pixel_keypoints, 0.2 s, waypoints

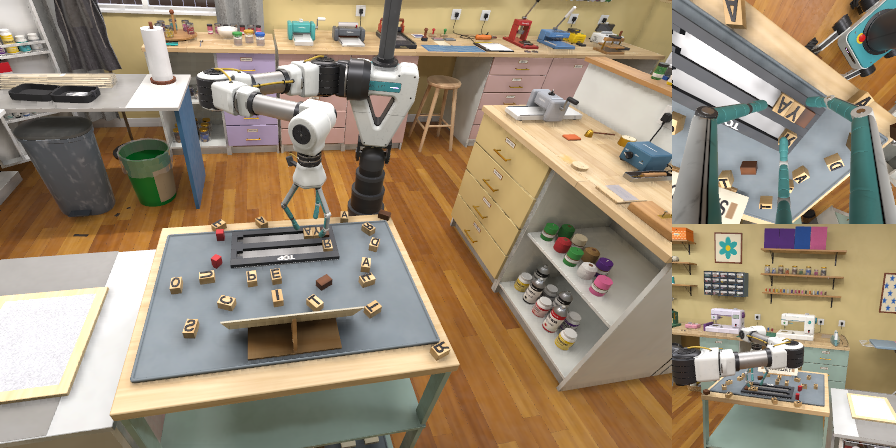R -73 2 1035, -4 77 64, 97 -11 19, 72, tips 0 -36 200, 38 22 200, -41 23 200. Base. Camera 721, 6 -77 -63

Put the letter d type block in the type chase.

R487447494473508486498494504t500499500i497498500m503499500 B500500500
